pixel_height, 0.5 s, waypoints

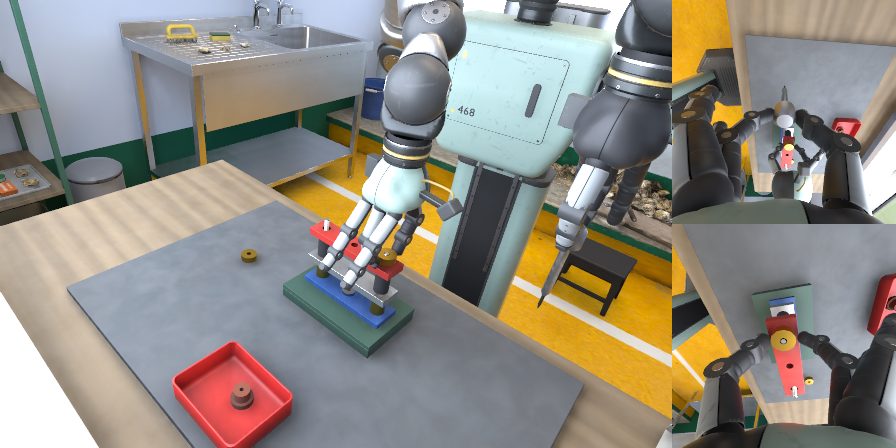R 105 369 509, 0 100 0, -74 0 -67, 31, tips 0 -25 145, 23 103 129, 0 24 146, -23 98 133. L 277 237 392, -1 100 0, -69 -1 -73, 20, tips 0 21 145, 23 -78 145, 0 -17 146, -23 -78 145. Base. Camera 532, 5 54 84, 100 -8 0

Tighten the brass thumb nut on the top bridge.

R386251163500552500479t500506499i500500500m500492500r500504497 L573227296500500500485t500487495i500499500m500519492r500499500 B500500500
